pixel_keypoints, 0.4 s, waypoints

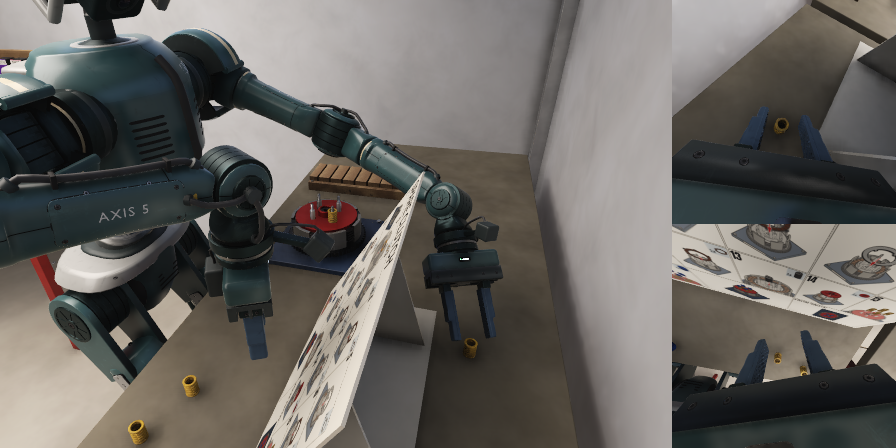R -98 136 541, 2 86 52, 19 51 -84, 45. L 207 163 656, 9 94 -32, -100 7 -7, 42. Base. Camera 531, -3 -85 -52

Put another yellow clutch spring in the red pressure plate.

R409543500 L618560515612677516652671516
